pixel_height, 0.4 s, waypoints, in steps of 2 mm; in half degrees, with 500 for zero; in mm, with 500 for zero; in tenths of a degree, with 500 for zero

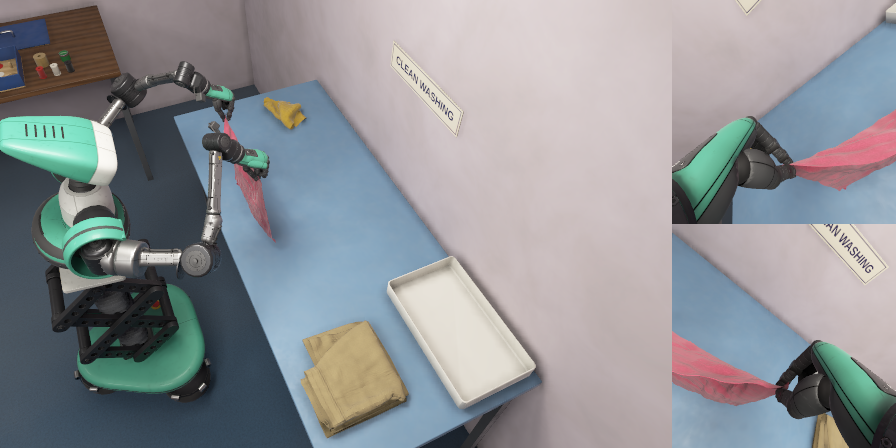R -220 1151 1131, 1 100 0, 90 -1 44, 0, tips 13 42 122, 17 50 124, 6 45 63, -10 43 56, -22 42 51. L -355 1152 1418, 1 100 1, -90 1 -43, 0, tips 15 -37 126, 17 -50 125, 6 -45 63, -10 -43 56, -22 -42 51. Base. Camera 2320, 2 77 63, 100 -2 0

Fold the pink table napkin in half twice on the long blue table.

R247179584501500500501t506527485i506471483m500499501r500500500l501499501 L218119584500500500500t505459479i507534479m500501501r500501500l500500500 B528501500
